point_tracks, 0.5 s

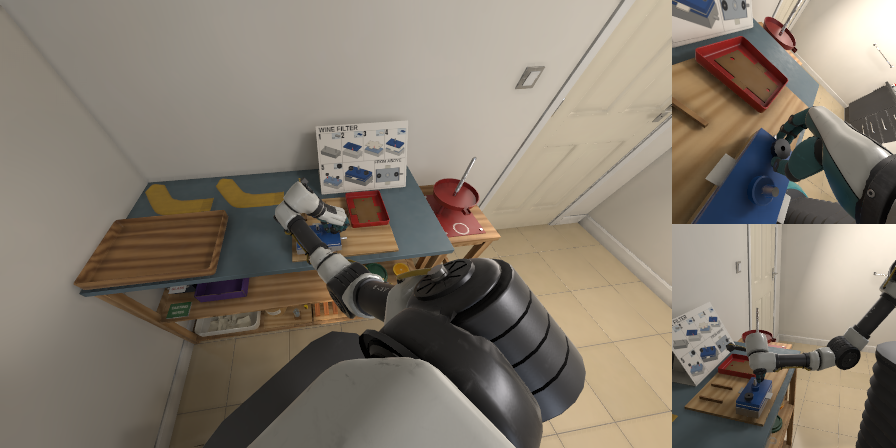R -6 18 831, 0 65 76, 98 -17 14, 27, tips 15 25 124, 24 67 125, 6 67 125, -10 43 56, -22 42 51. Base. Head -41 50. Camera 1539, 0 -64 -77
0: (333.2, 204.8, 0.739)
1: (327.2, 228.8, 0.827)
2: (339.5, 226.7, 0.834)
3: (0.015, 0.025, 0.124)
4: (0.024, 0.067, 0.125)
5: (0.006, 0.067, 0.125)
6: (-0.010, 0.043, 0.056)
7: (-0.022, 0.042, 0.051)
base: (0.000, 0.000, 0.000)
head: (-0.711, 0.868)

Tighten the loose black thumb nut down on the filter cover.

0: (333.3, 205.0, 0.739)
1: (331.3, 233.9, 0.812)
2: (335.6, 222.1, 0.848)
3: (0.015, 0.020, 0.124)
4: (0.024, 0.073, 0.125)
5: (0.006, 0.073, 0.125)
6: (-0.010, 0.041, 0.062)
7: (-0.021, 0.040, 0.055)
base: (0.000, 0.000, 0.001)
